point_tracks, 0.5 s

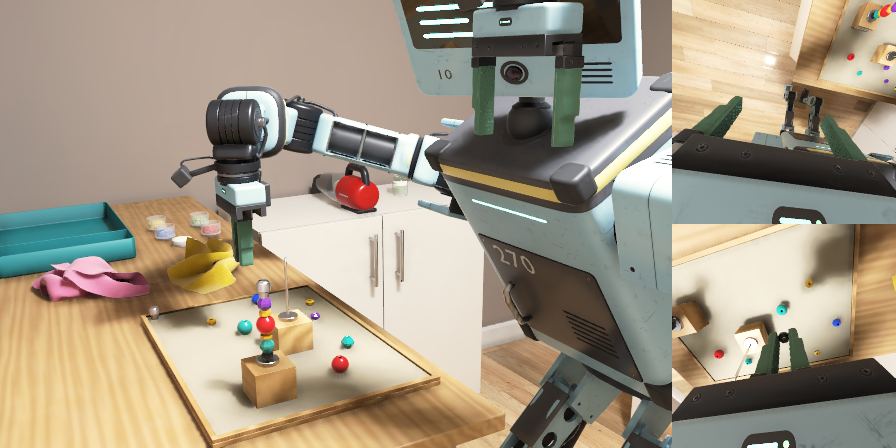R -145 50 1050, 3 97 26, -43 -22 88, 14. L 192 -99 696, 3 97 25, -43 -21 88, 110. Base. Camera 445, -3 -97 -25
0: (237.7, 179.7, 1.019)
1: (246.2, 257.8, 1.035)
2: (239.5, 252.0, 1.065)
10: (524.2, 6.5, 0.666)
11: (480.4, 122.4, 0.753)
12: (565.4, 133.4, 0.639)
base: (0.000, 0.000, 0.000)

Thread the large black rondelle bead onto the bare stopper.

0: (274.5, 155.8, 0.956)
1: (282.4, 238.8, 0.974)
2: (275.6, 234.2, 0.999)
10: (524.2, 6.5, 0.666)
11: (480.3, 122.4, 0.753)
12: (565.3, 133.5, 0.639)
